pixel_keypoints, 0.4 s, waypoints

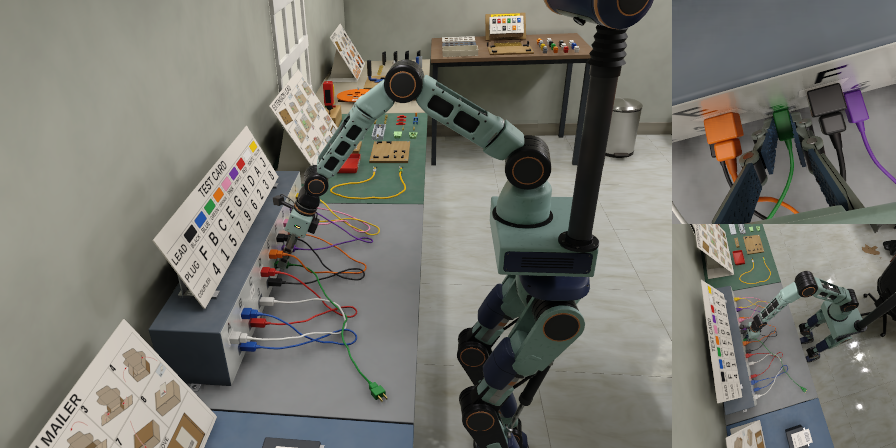R -151 104 1712, -35 79 51, 15 -49 86, 20. Base. Camera 968, -7 -87 -48

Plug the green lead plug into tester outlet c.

R461502500445558496449543503 B500500500
